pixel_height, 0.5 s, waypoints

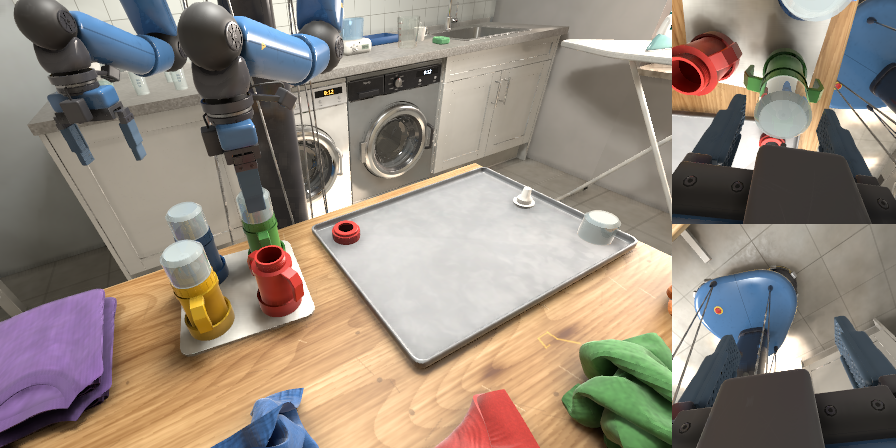R -458 241 609, 0 100 0, -100 0 -7, 94. L -158 266 472, 1 100 0, -36 1 93, 71. Base. Camera 423, -4 58 81, 100 7 0

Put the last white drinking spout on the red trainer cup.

R112154182 L286170182500487500461 B500500500
